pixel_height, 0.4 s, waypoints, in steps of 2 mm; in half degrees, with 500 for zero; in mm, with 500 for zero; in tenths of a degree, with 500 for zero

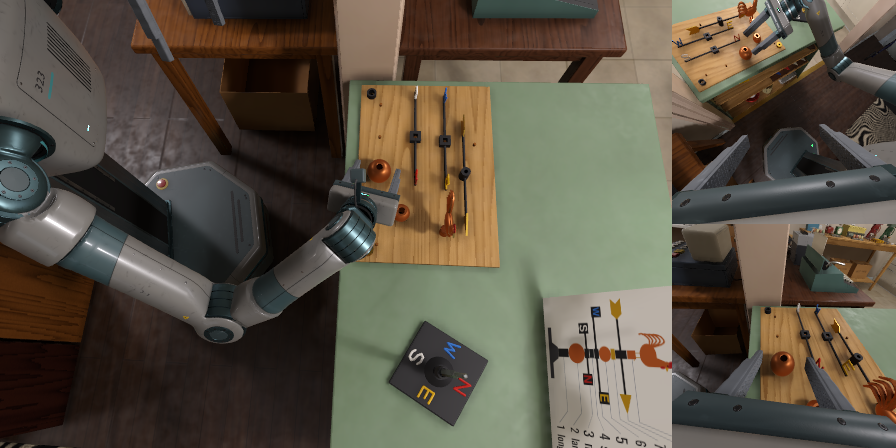R 38 869 390, 22 63 74, 96 0 -28, 77. L -306 650 577, 13 90 -41, -52 -29 -80, 128. Base. Camera 1780, -6 95 30, 100 6 0

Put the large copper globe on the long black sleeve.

R378171427 L192034565 B500500500
